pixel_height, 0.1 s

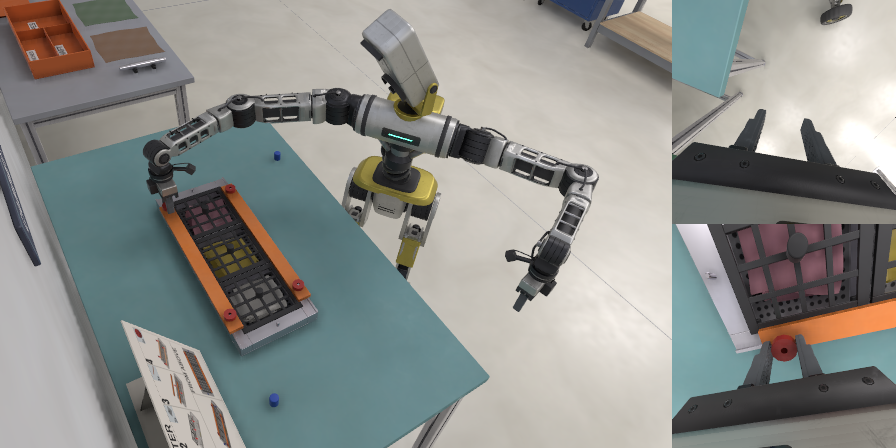R -411 1182 1139, 0 100 0, 54 0 -84, 32. L 617 1116 806, 0 100 0, 70 0 71, 50. Base. Camera 1267, 7 73 68, 100 -9 0

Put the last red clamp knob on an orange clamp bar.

R167205082500500500488 B500500500
